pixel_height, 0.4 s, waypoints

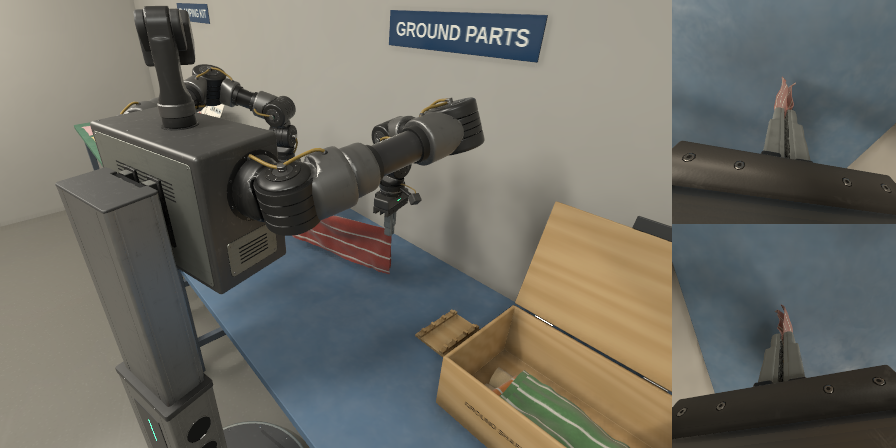R 147 604 1020, 0 100 -1, -62 -1 -79, 2. L -176 605 1272, 0 100 -1, 62 1 79, 2. Base. Camera 803, -1 49 87, 100 1 0

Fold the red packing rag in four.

R388238167501501500498 L287201166500500500498 B500500500
